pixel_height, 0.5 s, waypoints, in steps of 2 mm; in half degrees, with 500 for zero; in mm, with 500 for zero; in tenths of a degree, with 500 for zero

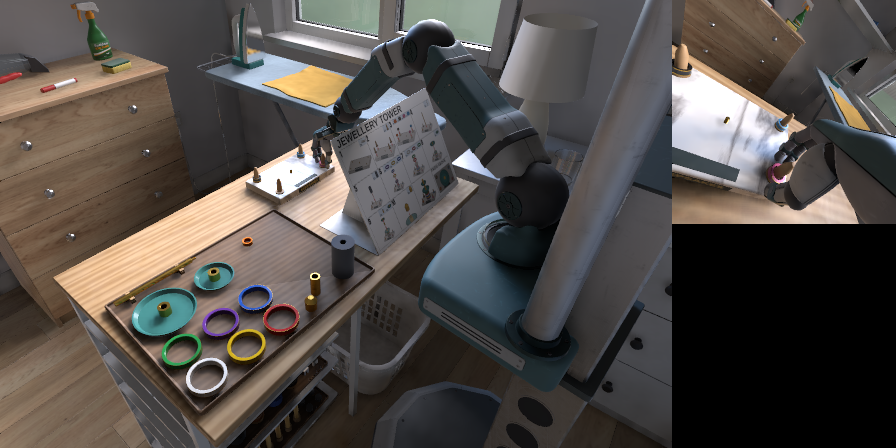R -42 672 1190, -1 100 -2, -50 1 86, 31, tips 15 24 124, 24 70 125, 7 70 125. Base. Camera 1534, 0 61 79, 100 0 0

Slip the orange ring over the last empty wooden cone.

R321153444501499500503t500499500i499501500m500501500 B500500500
